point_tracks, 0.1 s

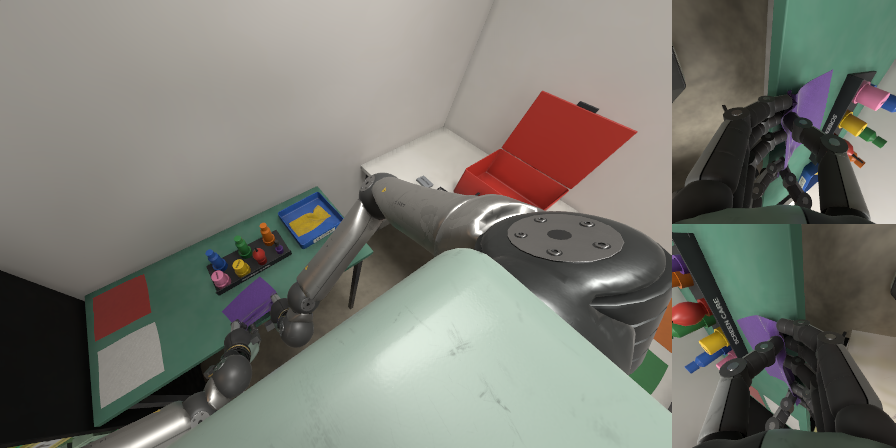R -183 262 762, -40 10 91, 39 92 7, 0, tips 0 -9 146, 23 1 146, 0 7 148, -23 -2 145. L -273 320 725, -25 2 97, -51 -85 -11, 0, tips 0 8 145, 23 -1 145, 0 -9 148, -23 0 145. Base. Camera 807, 0 -57 -82
0: (285.2, 315.5, 0.653)
1: (275.8, 303.3, 0.761)
2: (278.3, 308.9, 0.762)
3: (0.000, -0.009, 0.146)
4: (0.023, 0.001, 0.146)
5: (0.000, 0.007, 0.148)
6: (-0.023, -0.002, 0.145)
10: (238.8, 348.5, 0.609)
11: (242.3, 326.6, 0.724)
12: (246.0, 332.0, 0.727)
13: (0.000, 0.008, 0.145)
14: (0.023, -0.001, 0.145)
15: (0.000, -0.009, 0.148)
16: (-0.023, 0.000, 0.145)
base: (0.000, 0.000, 0.000)

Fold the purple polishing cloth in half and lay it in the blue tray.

0: (282.3, 308.6, 0.644)
1: (273.8, 299.3, 0.753)
2: (276.6, 305.3, 0.753)
3: (0.000, 0.001, 0.142)
4: (0.023, 0.000, 0.145)
5: (0.000, -0.001, 0.145)
6: (-0.023, -0.004, 0.145)
10: (234.0, 340.8, 0.601)
11: (240.1, 322.0, 0.717)
12: (243.8, 327.6, 0.718)
13: (0.000, -0.001, 0.141)
14: (0.023, 0.000, 0.144)
15: (0.000, 0.000, 0.145)
